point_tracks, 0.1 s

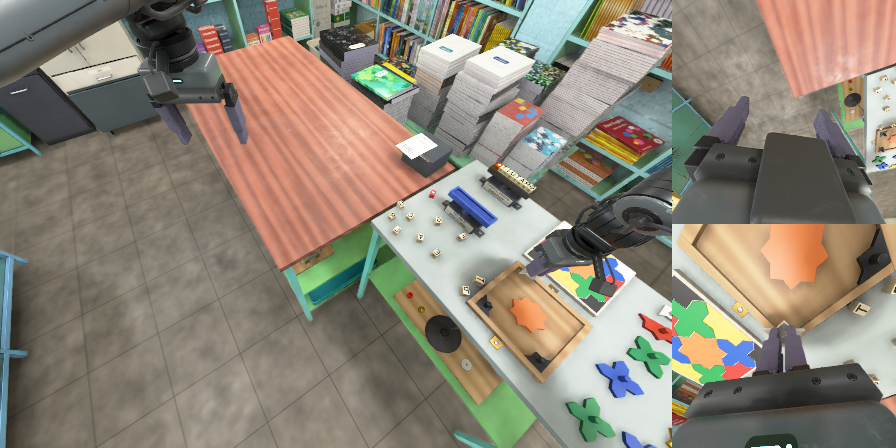R 482 109 588, 0 53 85, -100 4 -2, 10. L -221 -162 442, 0 53 85, 100 -1 1, 94. Base. Camera 1418, 0 -53 -85
0: (577.4, 245.8, 0.487)
1: (542.0, 268.2, 0.589)
2: (529.6, 268.9, 0.588)
10: (176.0, 60.8, 0.341)
11: (244.3, 133.0, 0.443)
12: (180.8, 133.7, 0.442)
base: (0.000, 0.000, 0.000)

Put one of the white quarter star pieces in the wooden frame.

0: (569.5, 247.8, 0.498)
1: (533.8, 269.4, 0.600)
2: (525.4, 269.4, 0.600)
10: (176.0, 61.0, 0.341)
11: (244.4, 133.1, 0.443)
12: (180.9, 133.8, 0.442)
